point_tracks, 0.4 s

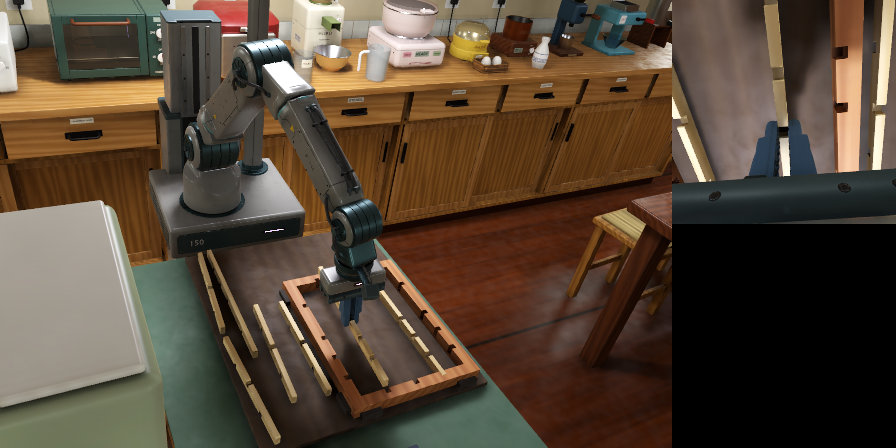R 26 178 1105, -4 80 59, -93 19 -33, 8. Base. Camera 1627, 12 -82 -56
0: (352.3, 268.8, 1.034)
1: (355.4, 314.7, 1.110)
2: (341.9, 318.4, 1.100)
base: (0.000, 0.000, 0.000)

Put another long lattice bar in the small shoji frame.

0: (352.9, 272.3, 1.030)
1: (354.7, 318.2, 1.105)
2: (345.2, 321.2, 1.099)
